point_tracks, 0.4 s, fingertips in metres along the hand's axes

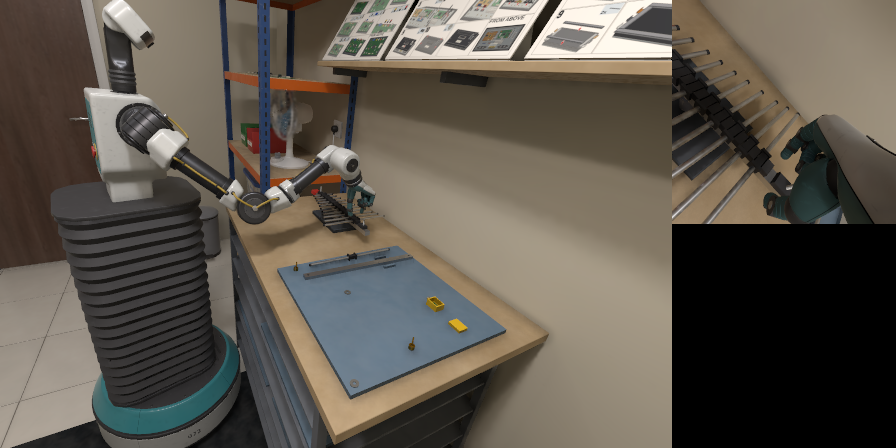R 74 -45 1126, -10 90 42, 72 -22 66, 27, tips 15 18 124, 15 76 126, 6 44 74, -10 39 65, -22 40 57. Base. Camera 542, 9 -90 -42
0: (360.1, 178.5, 1.076)
1: (351.0, 211.7, 1.110)
2: (359.9, 209.2, 1.141)
3 thumb: (0.015, 0.018, 0.124)
4 index: (0.015, 0.076, 0.126)
5 middle: (0.006, 0.044, 0.074)
6 ring: (-0.010, 0.039, 0.065)
7 little: (-0.022, 0.040, 0.057)
base: (0.000, 0.000, 0.000)

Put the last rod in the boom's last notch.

0: (360.1, 184.4, 0.979)
1: (349.1, 219.8, 1.019)
2: (361.5, 218.3, 1.040)
3 thumb: (0.015, 0.017, 0.124)
4 index: (0.015, 0.077, 0.126)
6 ring: (-0.010, 0.040, 0.065)
7 little: (-0.021, 0.039, 0.060)
